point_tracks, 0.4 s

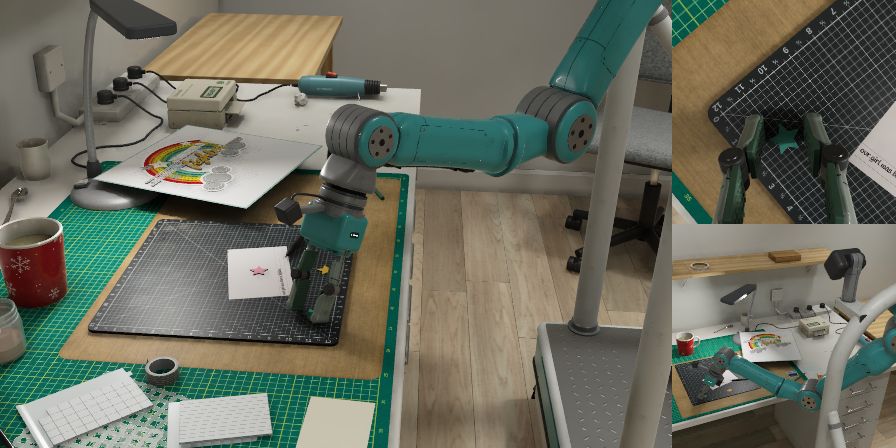R -35 107 1077, -30 95 11, -73 -30 61, 33. Camera 1344, 0 -90 -45
0: (335.0, 218.1, 1.063)
1: (322.7, 311.5, 1.061)
2: (294.1, 297.0, 1.093)

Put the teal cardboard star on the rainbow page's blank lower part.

0: (335.9, 217.2, 1.063)
1: (323.6, 310.7, 1.061)
2: (295.1, 296.2, 1.093)
